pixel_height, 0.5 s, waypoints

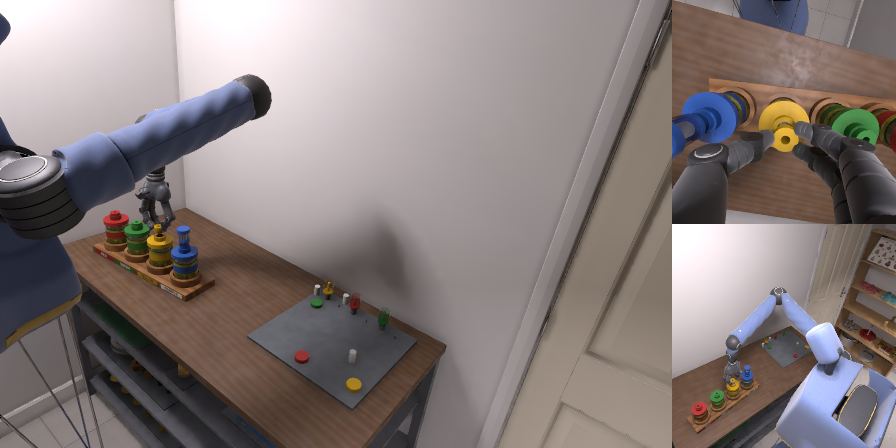R -573 738 1386, -2 100 1, -88 -3 47, 23, tips 0 -24 176, 15 22 178, -15 22 178. Base. Camera 951, 4 44 90, 99 -10 0

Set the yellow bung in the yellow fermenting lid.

R158224212500500500485t500511496i500491497m500490497 B500500500
